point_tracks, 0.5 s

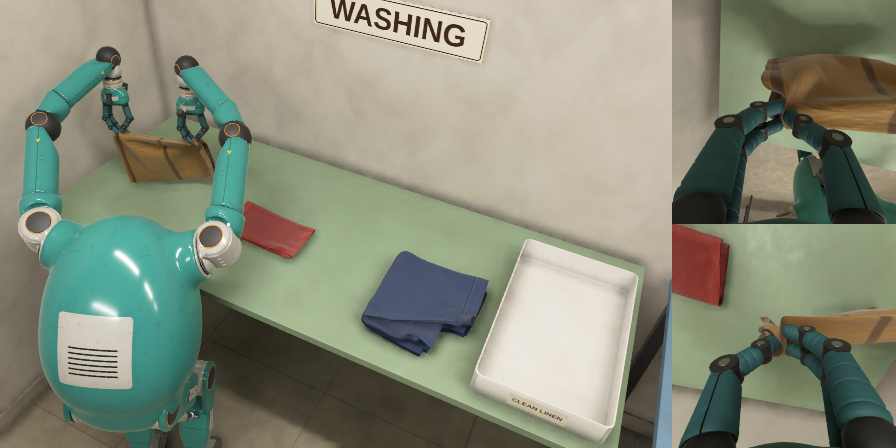R -461 -278 1921, -5 82 57, -98 -14 11, 0, tips 0 -11 145, 12 5 146, -12 8 146. L -710 -315 1956, -5 82 56, 98 14 -13, 0, tips 0 7 146, 12 -8 147, -12 -7 146. Base. Camera 1297, 3 -75 -66
0: (189.3, 102.1, 1.853)
1: (195.4, 137.3, 1.920)
2: (189.5, 136.5, 1.922)
3: (0.000, -0.011, 0.145)
4: (0.012, 0.005, 0.146)
5: (-0.012, 0.008, 0.146)
10: (113.5, 92.7, 1.888)
11: (122.3, 127.6, 1.955)
12: (116.6, 126.9, 1.957)
13: (0.000, 0.007, 0.146)
14: (0.012, -0.008, 0.147)
15: (-0.012, -0.007, 0.146)
base: (0.000, 0.000, 0.000)

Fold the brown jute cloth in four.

0: (190.2, 113.8, 1.873)
1: (196.0, 148.4, 1.938)
2: (190.1, 147.6, 1.940)
3: (0.000, 0.006, 0.136)
4: (0.012, -0.009, 0.139)
5: (-0.012, -0.006, 0.140)
10: (114.8, 104.0, 1.907)
11: (123.2, 138.5, 1.972)
12: (117.6, 137.8, 1.975)
13: (0.000, -0.013, 0.135)
14: (0.012, 0.007, 0.140)
15: (-0.012, 0.006, 0.140)
